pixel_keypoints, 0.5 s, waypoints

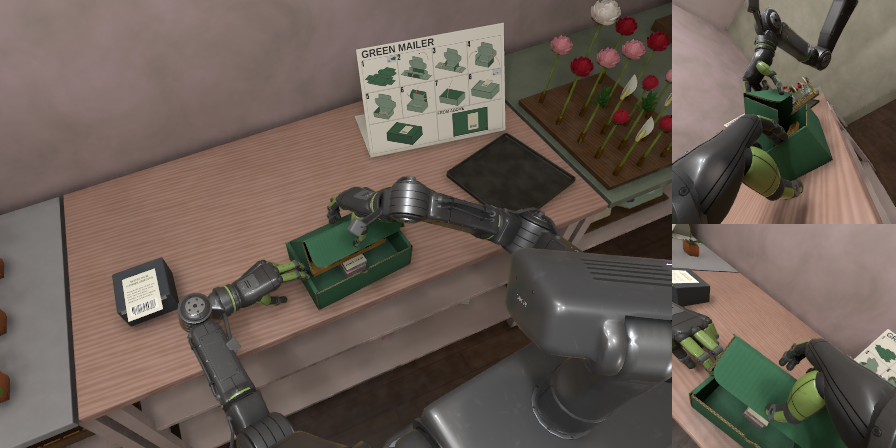R 21 10 1010, -16 59 79, -61 -69 39, 60, tips 16 8 124, 24 82 126, 6 83 125, -9 40 61, -21 39 58. L -98 143 1053, 58 15 80, -61 74 30, 65, tips 15 -7 125, 23 -87 126, 6 -87 125, -10 -40 66, -22 -39 59. Base. Camera 1806, -6 -60 -80

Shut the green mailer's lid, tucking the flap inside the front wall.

R519496529522551543499508534t498498500i500504500m500504500r499500507l500500502 L420590510447614505466582513t500500500i500500499m499524496r500501499l500500500 B500500500
